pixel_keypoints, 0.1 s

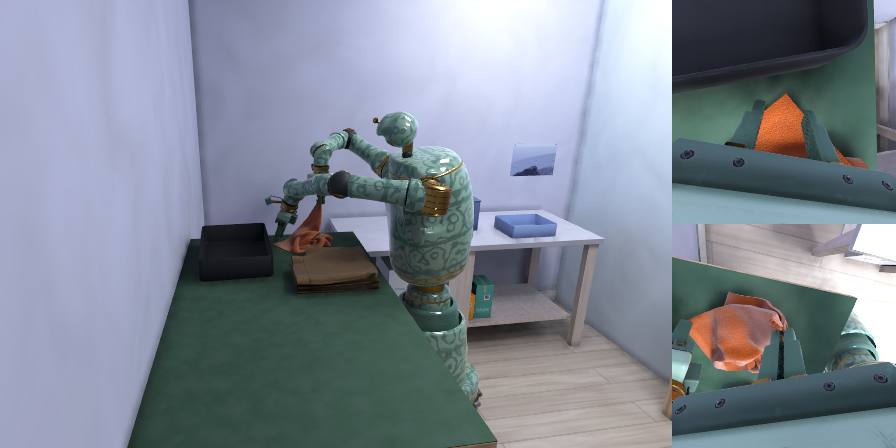R -62 -97 2020, 0 95 31, 81 -18 55, 3. L -233 50 1931, -35 87 34, 18 -30 94, 45. Base. Camera 677, 1 -95 -30

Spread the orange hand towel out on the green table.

R484423500481465498488464502 L450482504444517504440525504 B500500500
